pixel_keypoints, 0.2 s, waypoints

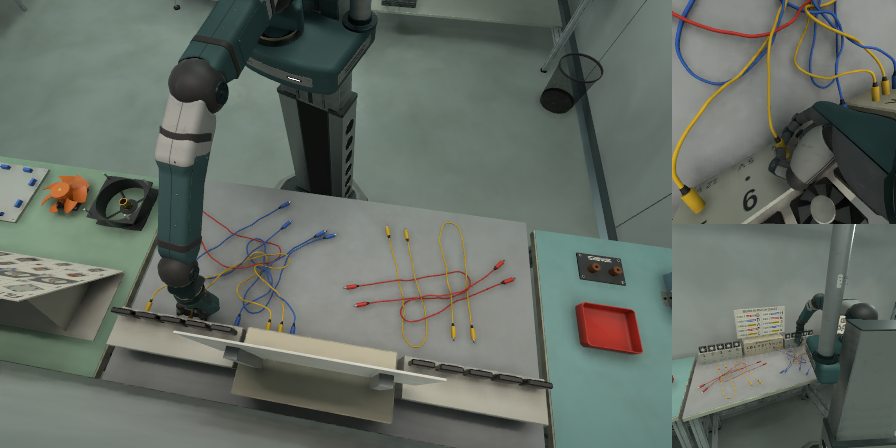R -374 240 890, -64 61 48, 74 29 61, 1, tips 20 35 106, 21 56 108, 7 45 62. Base. Camera 943, -1 -44 -90

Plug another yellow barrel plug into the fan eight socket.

R376602500349636497360638503t501496501i498503500m500500500 B500500500
